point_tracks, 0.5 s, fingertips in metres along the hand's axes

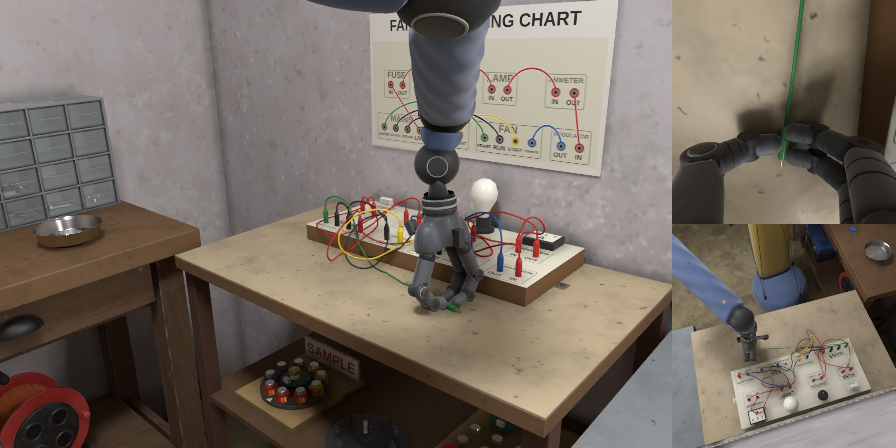R 201 151 1070, 11 97 23, 82 -22 52, 3, tips 0 -14 157, 15 10 158, -15 12 159. Base. Camera 496, -4 -95 -32
0: (441.1, 242.6, 1.042)
1: (440.9, 307.4, 1.065)
2: (449.9, 303.8, 1.076)
3 thumb: (0.000, -0.014, 0.157)
4 index: (0.015, 0.010, 0.158)
5 middle: (-0.015, 0.012, 0.159)
base: (0.000, 0.000, 0.000)

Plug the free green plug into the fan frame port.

0: (443.0, 228.5, 1.033)
1: (440.4, 293.8, 1.057)
2: (448.4, 290.9, 1.068)
3 thumb: (0.000, 0.002, 0.148)
4 index: (0.015, -0.001, 0.152)
5 middle: (-0.015, -0.002, 0.152)
